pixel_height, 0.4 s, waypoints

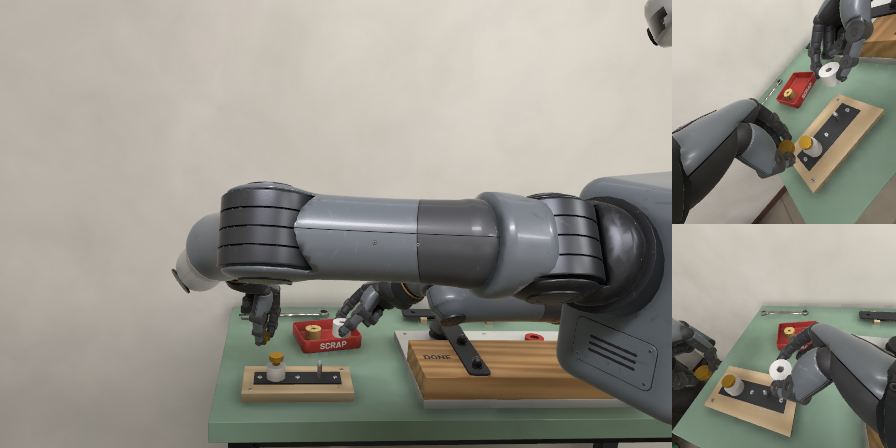R 36 453 1020, -66 74 -14, -7 13 99, 14, tips 17 25 123, 25 68 125, 6 45 63, -14 43 57. L -110 457 980, -1 100 2, -20 1 -98, 16, tips 17 -31 123, 25 -65 125, 6 -63 125, -14 -43 56. Base. Camera 571, 1 25 97, 100 -5 0

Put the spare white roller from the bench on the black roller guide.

R323342090500492501486t503515496i499485495m500500500r500500500 L262332114500500500485t503471488i499518494m500516493r500500500
